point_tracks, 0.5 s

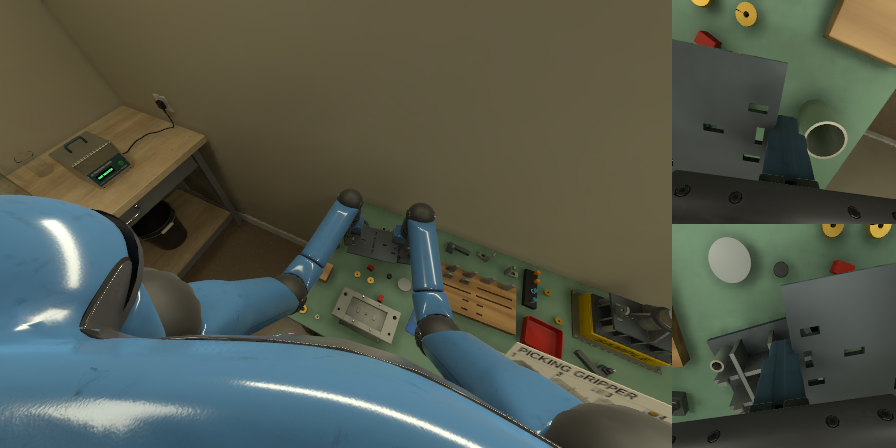R 237 94 877, -3 53 85, -97 -23 11, 0. L 45 52 902, 1 54 84, -97 -20 14, 0. Base. Camera 902, 0 -53 -85
0: (409.0, 232.4, 0.775)
1: (402.2, 249.4, 0.875)
2: (396.8, 248.0, 0.878)
10: (348.0, 219.1, 0.801)
11: (344.3, 236.1, 0.904)
12: (349.4, 237.3, 0.901)
base: (0.000, 0.000, 0.000)

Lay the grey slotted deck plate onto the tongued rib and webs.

0: (435.6, 223.9, 0.796)
1: (425.6, 241.0, 0.897)
2: (420.2, 240.0, 0.898)
10: (377.0, 215.1, 0.813)
11: (370.7, 232.4, 0.915)
12: (376.0, 233.1, 0.913)
